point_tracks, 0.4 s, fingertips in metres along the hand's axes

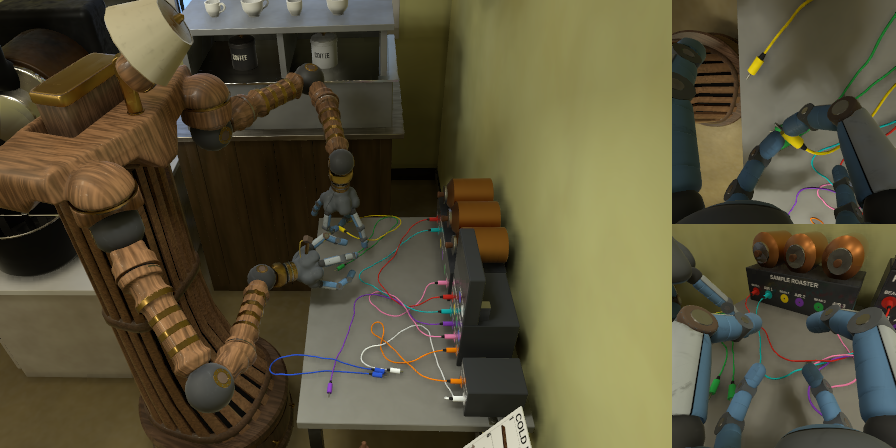R 33 107 1716, 88 -18 44, 25 97 -9, 76, tips 0 -48 179, 48 0 179, 0 48 179, -48 0 179. L 10 13 1902, -2 73 68, 67 -50 56, 6, tips 0 12 163, 116 0 177, -1 -14 163, -116 0 176. Base. Camera 1328, -5 -77 -64
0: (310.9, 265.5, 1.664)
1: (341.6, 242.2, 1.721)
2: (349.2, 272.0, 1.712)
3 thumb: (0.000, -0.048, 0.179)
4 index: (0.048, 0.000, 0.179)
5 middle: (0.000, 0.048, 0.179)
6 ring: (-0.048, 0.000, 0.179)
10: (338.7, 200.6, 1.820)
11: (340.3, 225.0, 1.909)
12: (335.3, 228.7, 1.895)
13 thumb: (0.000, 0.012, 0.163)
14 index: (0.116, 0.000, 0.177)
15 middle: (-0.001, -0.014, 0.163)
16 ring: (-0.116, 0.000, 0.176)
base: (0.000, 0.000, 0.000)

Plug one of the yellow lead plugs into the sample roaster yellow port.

6 ring: (-0.049, 0.001, 0.179)
10: (349.4, 198.4, 1.803)
11: (351.7, 222.7, 1.892)
12: (346.2, 224.0, 1.888)
13 thumb: (0.000, -0.013, 0.139)
14 index: (0.115, 0.000, 0.177)
15 middle: (0.000, 0.022, 0.125)
16 ring: (-0.115, 0.000, 0.177)
